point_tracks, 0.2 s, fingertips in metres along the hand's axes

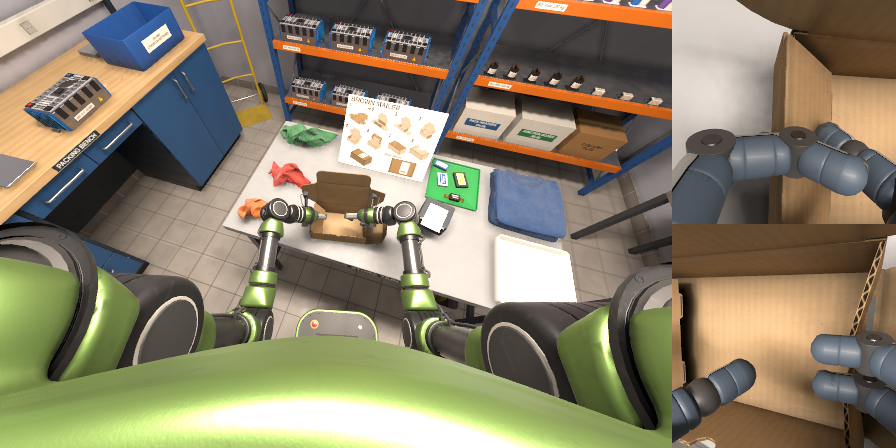R 81 -15 909, -36 11 93, 93 16 34, 30, tips 0 -24 130, 12 23 131, -12 23 131. L -92 -34 931, 16 -1 99, 98 11 -16, 4, tips 0 27 145, 12 23 99, -12 -11 149. Base. Camera 872, 0 -45 -89
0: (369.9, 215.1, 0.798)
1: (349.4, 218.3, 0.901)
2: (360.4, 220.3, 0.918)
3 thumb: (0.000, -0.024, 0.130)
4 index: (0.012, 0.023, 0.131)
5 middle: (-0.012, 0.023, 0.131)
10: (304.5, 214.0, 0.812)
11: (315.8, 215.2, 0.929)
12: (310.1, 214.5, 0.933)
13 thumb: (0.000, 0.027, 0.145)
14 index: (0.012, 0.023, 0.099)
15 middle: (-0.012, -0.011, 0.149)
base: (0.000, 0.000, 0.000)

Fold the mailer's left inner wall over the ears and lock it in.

0: (370.1, 215.8, 0.805)
1: (348.9, 218.9, 0.905)
2: (360.7, 221.1, 0.925)
3 thumb: (0.000, -0.024, 0.129)
4 index: (0.012, 0.030, 0.135)
5 middle: (-0.012, 0.026, 0.132)
10: (304.8, 214.0, 0.815)
11: (315.6, 215.1, 0.932)
12: (310.9, 214.6, 0.935)
13 thumb: (0.000, 0.025, 0.145)
14 index: (0.012, 0.022, 0.098)
15 middle: (-0.012, -0.003, 0.147)
